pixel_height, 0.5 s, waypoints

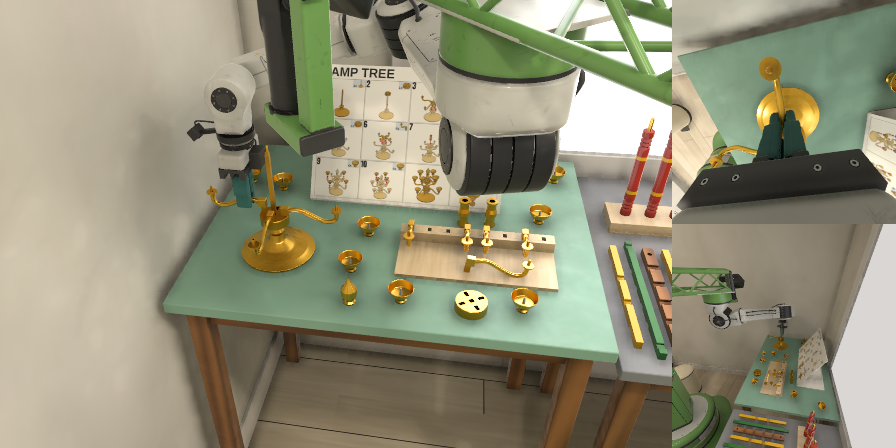R -202 645 981, 0 100 0, 21 0 98, 9. Base. Camera 765, -2 59 81, 100 4 0

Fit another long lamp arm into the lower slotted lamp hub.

R246205102500499499491 B500500500
